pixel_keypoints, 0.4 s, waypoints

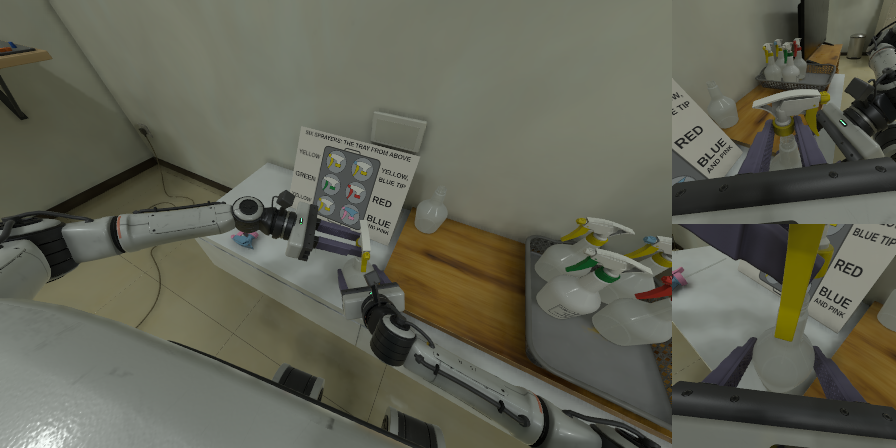R 61 135 626, -13 -23 96, 99 -11 11, 88. L 60 50 526, 94 27 23, -3 72 -70, 32. Base. Camera 999, 0 -67 -74

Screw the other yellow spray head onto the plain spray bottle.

R532604500503574501537566499 L476510503525535525524526482 B500500500
